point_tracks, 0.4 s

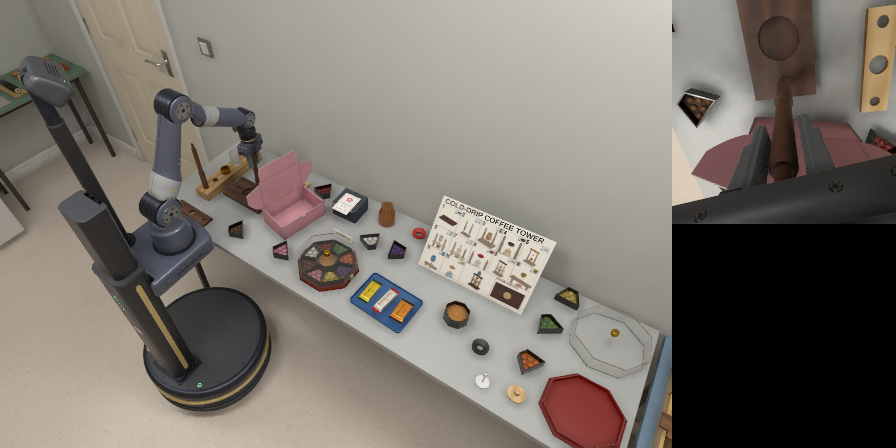R -346 -258 1941, 4 68 73, 46 -66 59, 29. Base. Camera 1476, -4 -68 -73
0: (247.9, 138.7, 1.854)
1: (249.8, 165.3, 1.926)
2: (256.3, 158.5, 1.956)
base: (0.000, 0.000, 0.000)

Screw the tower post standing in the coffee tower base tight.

0: (247.8, 138.9, 1.853)
1: (255.0, 165.2, 1.926)
2: (251.1, 158.7, 1.956)
